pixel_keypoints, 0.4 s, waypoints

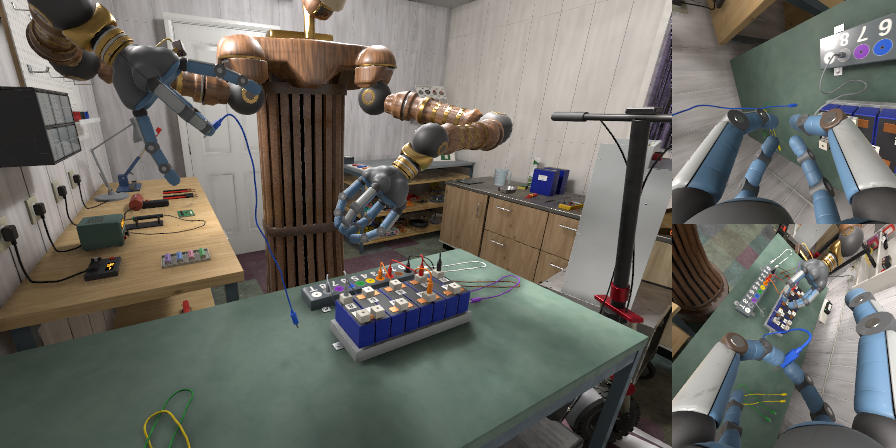R -234 -173 621, 68 61 42, 30 29 -91, 6, tips 0 -12 163, 115 0 177, 0 13 163, -115 0 177. L 30 12 777, -68 73 4, 27 20 94, 30, tips 0 25 179, 25 0 179, 0 -24 179, -25 0 179. Base. Camera 529, 1 -94 -33

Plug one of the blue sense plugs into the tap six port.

R300289493359363489359364498t500510493i500500500m500484489r500500500 L546451500514509504509503496t500500500i500500500m500500500r500500500
